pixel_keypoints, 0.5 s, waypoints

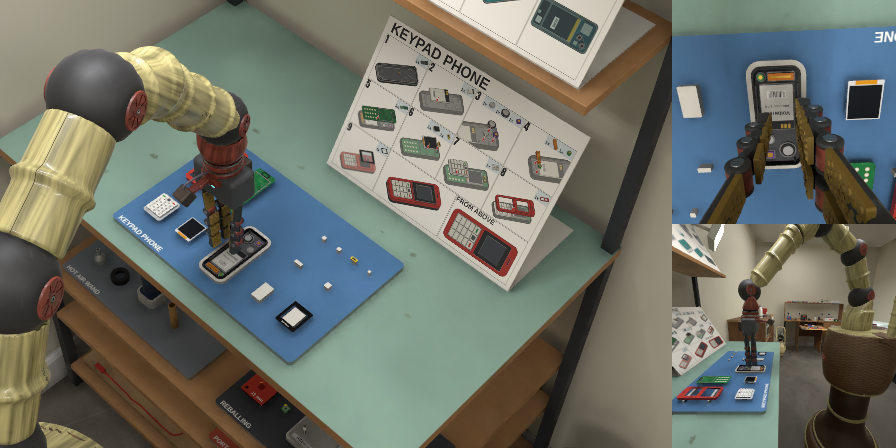R -181 23 1864, -4 65 76, -73 -54 42, 23. Camera 1502, 3 -65 -76

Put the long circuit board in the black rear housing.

R406365547422453542394421548
